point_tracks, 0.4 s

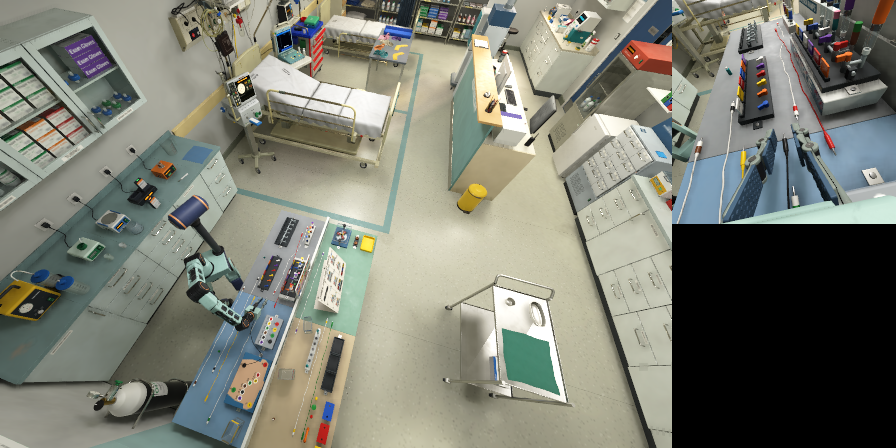R -548 577 1783, 18 -24 95, 96 24 -13, 28. Base. Camera 2764, 5 -54 -84
0: (254.1, 309.0, 1.668)
1: (259.3, 298.8, 1.786)
2: (265.2, 300.5, 1.780)
base: (0.000, 0.000, 0.000)

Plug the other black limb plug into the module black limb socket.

0: (254.5, 309.4, 1.679)
1: (259.8, 298.9, 1.796)
2: (265.6, 300.9, 1.790)
